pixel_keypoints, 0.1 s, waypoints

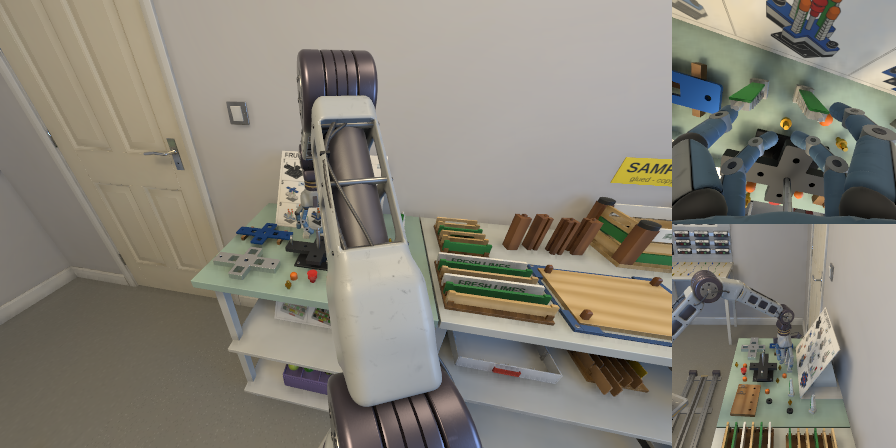R -71 11 855, 0 86 51, 99 -7 11, 102, tips 18 -59 146, 18 59 147, -18 16 147, -18 -16 147. Base. Head -52 31. Camera 511, 0 -86 -51

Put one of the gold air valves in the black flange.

R478462506464509507495505506t500500500i500501501m500501501r500499501 B500500500 E502501
